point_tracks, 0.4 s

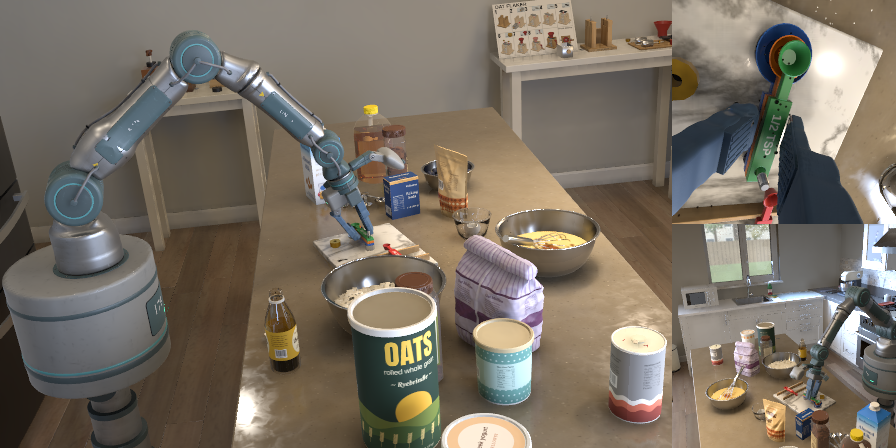R 77 14 2027, 40 79 47, 85 -51 13, 22. Base. Camera 853, -10 -92 -39
0: (346.8, 190.6, 1.971)
1: (358.4, 232.9, 2.024)
2: (372.4, 224.4, 2.030)
base: (0.000, 0.000, 0.000)

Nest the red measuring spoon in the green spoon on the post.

0: (346.7, 190.8, 1.971)
1: (356.5, 234.1, 2.024)
2: (374.1, 223.5, 2.031)
